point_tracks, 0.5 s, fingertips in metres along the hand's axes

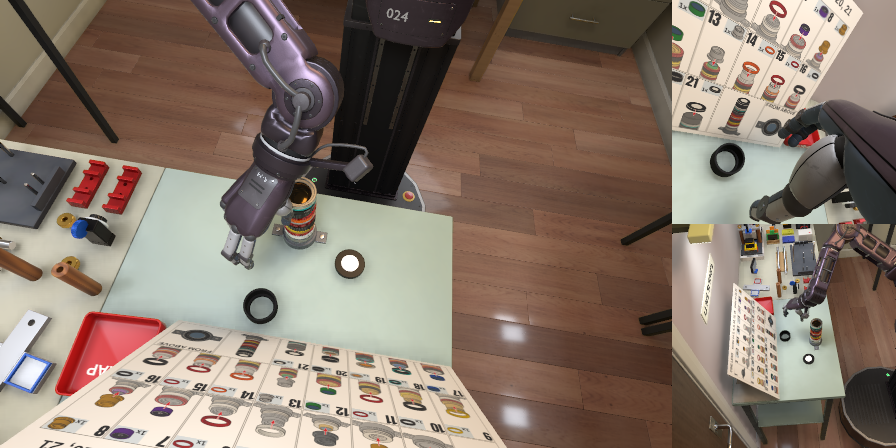R -92 20 479, -8 44 89, -64 66 -38, 63, tips 12 1 105, 20 77 106, 6 77 105, -8 34 55, -18 32 50. Base. Camera 621, 8 -45 -89
0: (253.6, 190.3, 0.372)
1: (286.8, 217.2, 0.495)
2: (241.3, 260.3, 0.463)
3 thumb: (0.012, 0.001, 0.105)
4 index: (0.020, 0.077, 0.106)
5 middle: (0.006, 0.077, 0.105)
6 ring: (-0.008, 0.034, 0.055)
7 little: (-0.018, 0.032, 0.050)
base: (0.000, 0.000, 0.000)

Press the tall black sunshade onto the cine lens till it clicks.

0: (236.5, 246.0, 0.388)
1: (251.8, 252.2, 0.513)
2: (249.9, 311.5, 0.476)
6 ring: (-0.009, 0.034, 0.055)
7 little: (-0.017, 0.032, 0.049)
